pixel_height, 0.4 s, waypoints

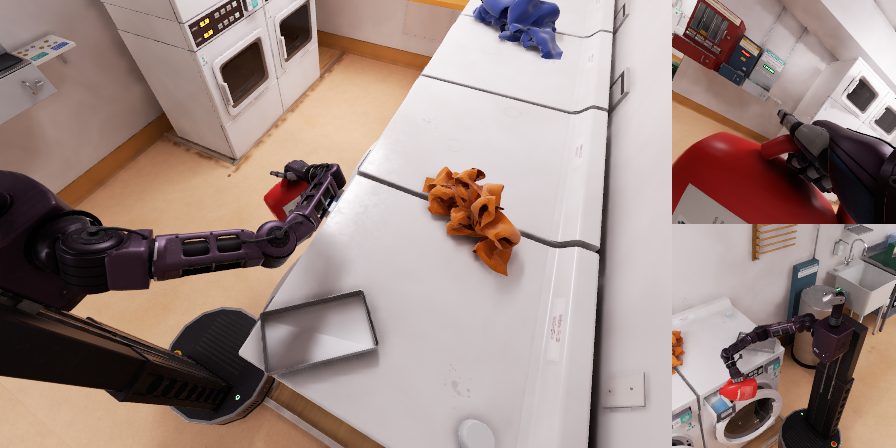R -166 721 636, -43 88 18, -62 -44 65, 0, tips 54 80 67, 19 30 53, 4 30 46, -10 29 42, -24 30 49. Camera 805, -2 84 55, 100 2 0

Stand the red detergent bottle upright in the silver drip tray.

R287180087500500499501t500500500i500502497m501503500r500501499l501501499
